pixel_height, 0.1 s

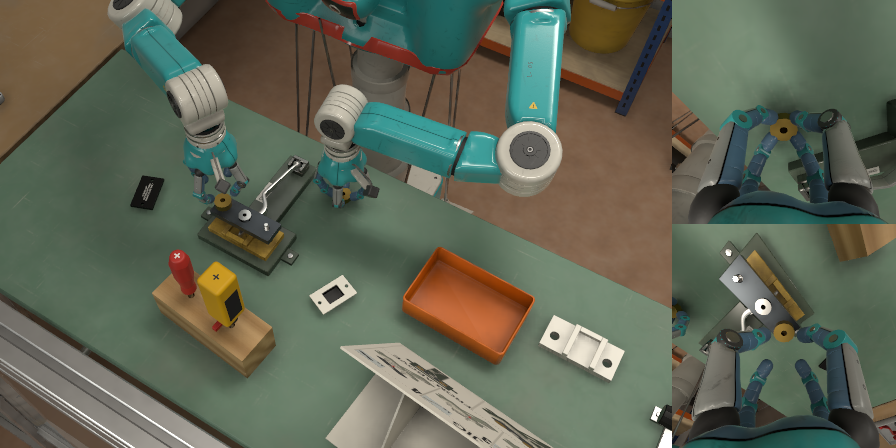R -208 1006 727, 0 100 0, -90 0 44, 42, tips 0 -28 123, 28 0 123, 0 28 123, -28 0 123. L -5 1111 780, 0 100 -1, -21 -1 -98, 23, tips 0 18 122, 18 0 122, 0 -19 122, -18 0 122. Base. Camera 1130, -1 84 54, 100 2 0

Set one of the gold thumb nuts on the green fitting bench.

R219185118500503500501t500499500i500500500m500500500r500500500 L342193020500500500485t500485492i478501488m500522488r523501488
